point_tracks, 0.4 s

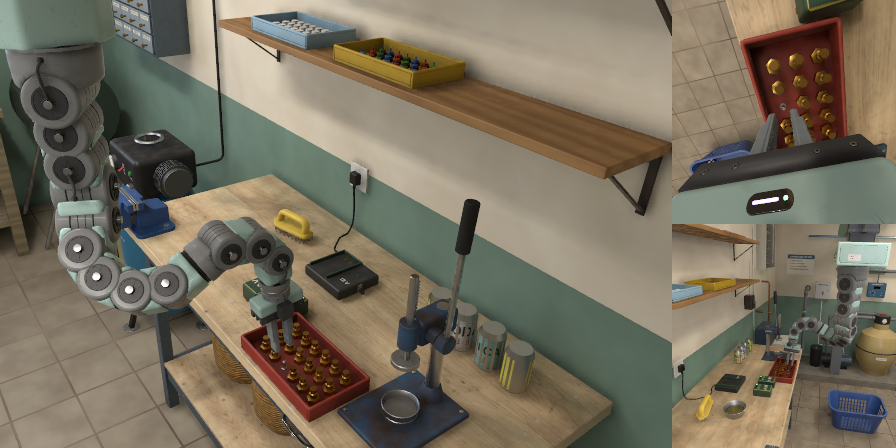R -125 273 1423, 4 84 54, 80 -35 49, 24. Base. Camera 1906, 3 -87 -49
0: (276.1, 301.0, 1.359)
1: (272.9, 345.5, 1.412)
2: (288.8, 337.1, 1.434)
base: (0.000, 0.000, 0.000)

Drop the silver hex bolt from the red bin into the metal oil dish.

0: (277.1, 316.9, 1.386)
1: (274.1, 359.9, 1.440)
2: (289.7, 351.4, 1.461)
